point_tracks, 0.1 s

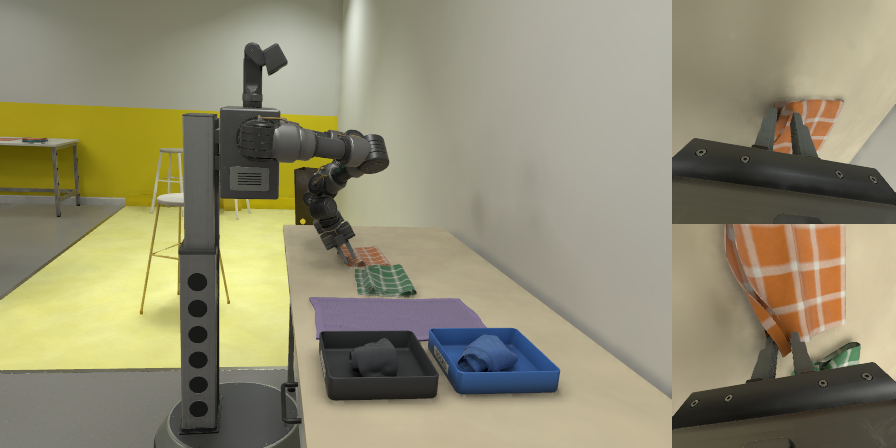R 47 120 1929, 43 83 36, 88 -47 2, 20. L 14 73 2131, 46 86 24, 88 -48 2, 20. Base. Camera 1385, 5 -97 -22
0: (333.5, 229.0, 1.886)
1: (343.3, 259.5, 1.929)
2: (353.3, 254.2, 1.930)
10: (324.4, 215.3, 2.102)
11: (343.1, 239.2, 2.131)
12: (334.1, 244.1, 2.130)
base: (0.000, 0.000, 0.000)

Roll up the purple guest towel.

0: (331.6, 229.6, 1.876)
1: (341.2, 259.6, 1.925)
2: (351.2, 254.2, 1.925)
10: (322.1, 214.7, 2.107)
11: (340.9, 239.0, 2.130)
12: (331.8, 243.9, 2.129)
